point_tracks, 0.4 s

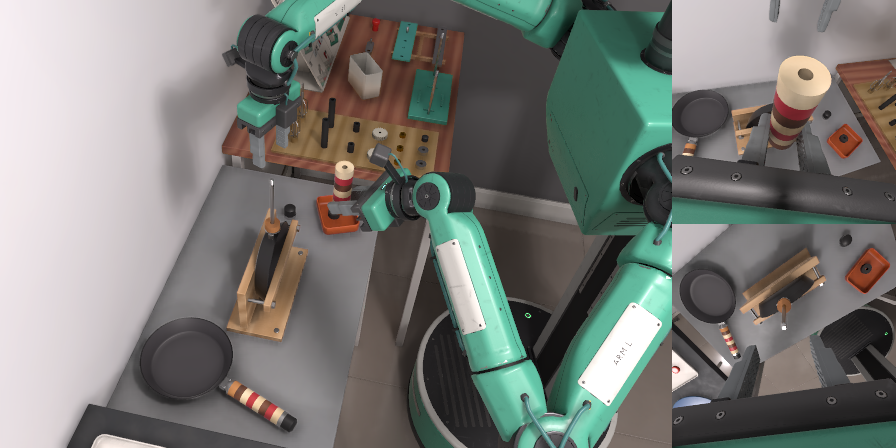R -114 -129 1084, -6 67 74, 56 -59 58, 54. L 10 -39 1058, -71 1 70, 56 -60 57, 27. Base. Camera 1145, 6 -67 -74
0: (268.3, 92.0, 0.995)
1: (256.2, 160.3, 1.062)
2: (282.7, 137.8, 1.106)
10: (396.1, 197.7, 0.973)
11: (348.5, 192.3, 1.071)
12: (333.1, 208.4, 1.044)
base: (0.000, 0.000, 0.000)

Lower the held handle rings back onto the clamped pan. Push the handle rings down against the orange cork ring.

0: (268.5, 92.0, 0.995)
1: (256.3, 160.4, 1.062)
2: (282.6, 137.9, 1.106)
10: (388.9, 193.9, 0.978)
11: (340.6, 190.5, 1.073)
12: (328.2, 203.2, 1.051)
base: (0.000, 0.000, 0.001)
